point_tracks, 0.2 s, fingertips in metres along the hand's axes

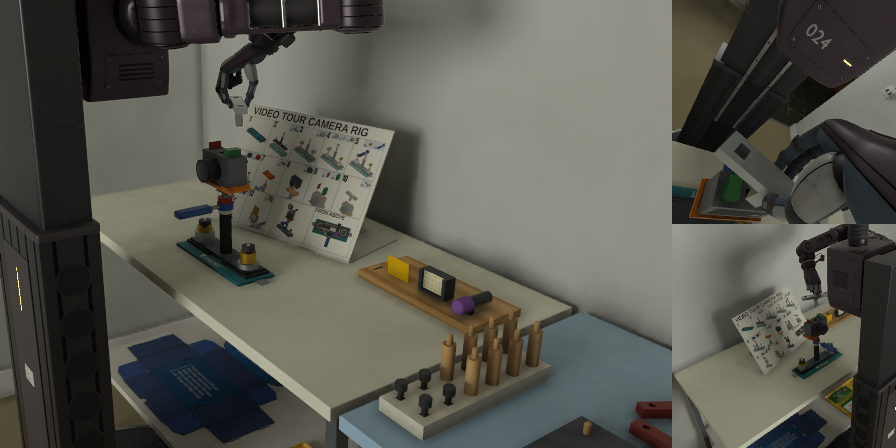R -196 -244 1498, -3 94 35, -97 5 -22, 18, tips 12 24 104, 19 55 105, 5 55 105, -9 36 47, -19 36 42. Base. Camera 636, 3 -94 -34
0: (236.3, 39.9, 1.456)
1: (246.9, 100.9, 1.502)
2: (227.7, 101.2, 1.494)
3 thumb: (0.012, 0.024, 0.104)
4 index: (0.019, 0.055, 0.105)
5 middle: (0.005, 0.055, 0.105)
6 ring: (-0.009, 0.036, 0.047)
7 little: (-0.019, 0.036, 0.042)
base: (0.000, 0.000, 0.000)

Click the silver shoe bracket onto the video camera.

0: (227.1, 42.5, 1.462)
1: (233.9, 103.1, 1.509)
2: (222.4, 103.7, 1.500)
3 thumb: (0.014, 0.047, 0.095)
4 index: (0.018, 0.043, 0.101)
5 middle: (0.005, 0.043, 0.100)
6 ring: (-0.009, 0.037, 0.046)
7 little: (-0.018, 0.036, 0.042)
